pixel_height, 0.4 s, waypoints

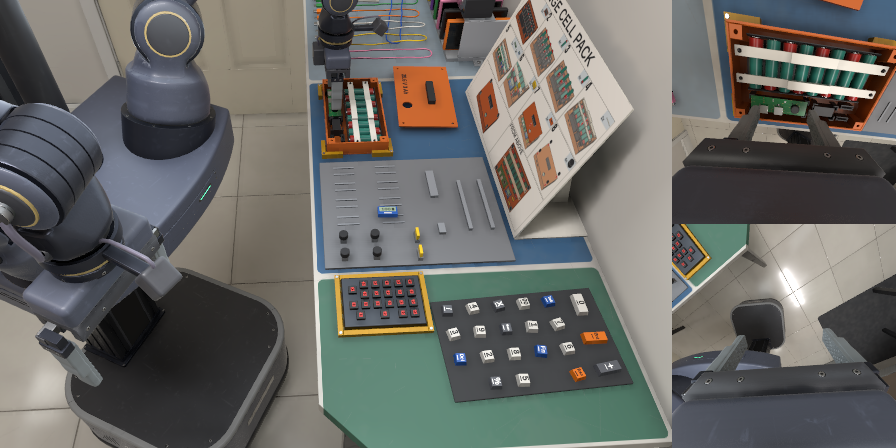R -210 499 277, 0 100 0, -40 0 -92, 110. L 2 723 951, -2 100 -1, 10 0 -99, 69. Base. Camera 777, 1 77 63, 100 -1 0

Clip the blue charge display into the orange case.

R126323277500500500500 L350121060498440506475 B500500500
